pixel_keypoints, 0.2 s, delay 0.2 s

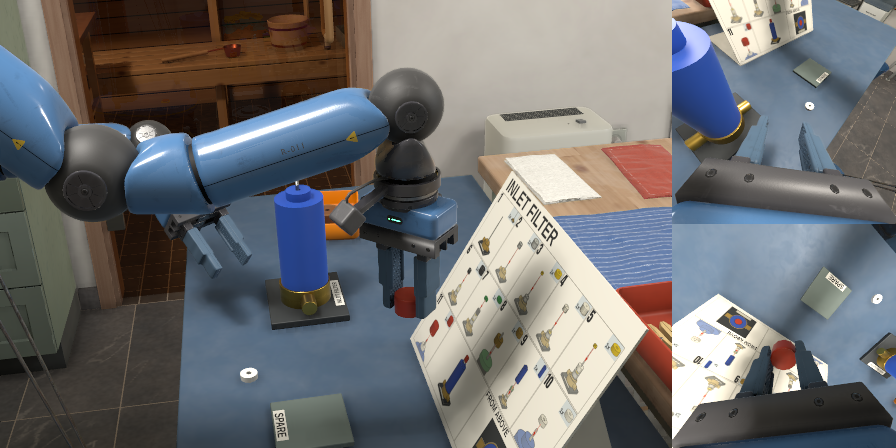R 81 83 962, 5 90 44, -80 -22 56, 32. L -157 53 1262, 57 78 -26, -73 33 -60, 44. Base. Camera 695, -5 -90 -43

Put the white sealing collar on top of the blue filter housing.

R588444437611607444567596435 L355535460379651457416624458 B500500500
